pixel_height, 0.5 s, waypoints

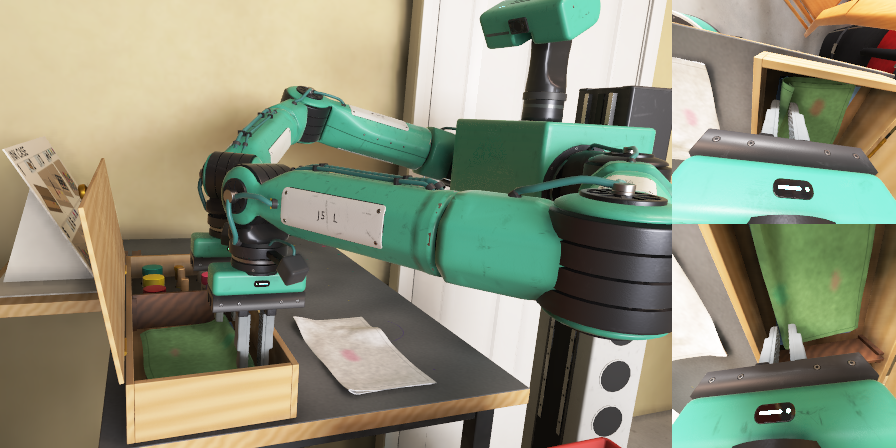R -149 301 762, -2 100 -1, -93 -2 -36, 14. L -86 300 606, -2 100 -1, -93 -2 -37, 14. Base. Camera 351, 1 20 98, 100 -6 0

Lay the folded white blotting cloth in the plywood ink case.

R230276105501500496503 L257317105502500496503 B500500500
